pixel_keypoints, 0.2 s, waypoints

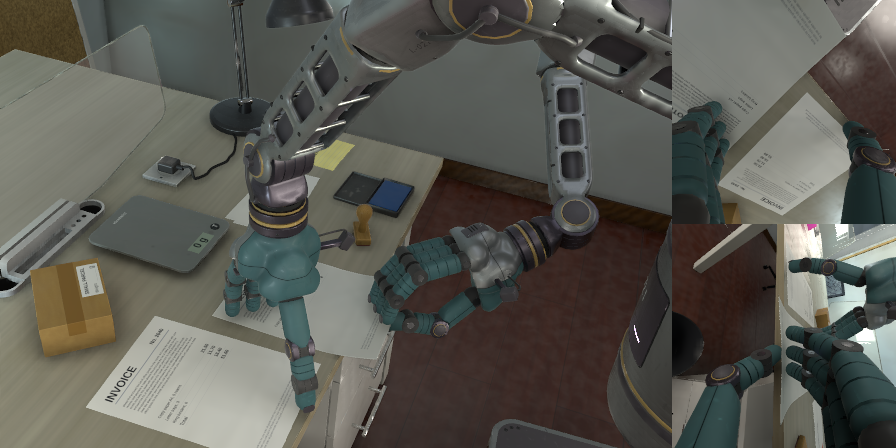R 96 148 1309, -90 43 -4, -38 -83 -42, 4, tips 0 -17 232, 37 15 235, 0 16 235, -37 16 235. L -94 189 1226, -5 82 57, 41 53 -74, 202, tips 0 120 232, 37 -116 235, 0 -116 235, -37 -116 235. Camera 923, 7 -80 -60

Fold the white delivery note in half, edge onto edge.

R618583501558636500554623501t500505500i500495500m500495500r500495500 L441590504468748499420618503t500500500i500504501m500501501r500501501
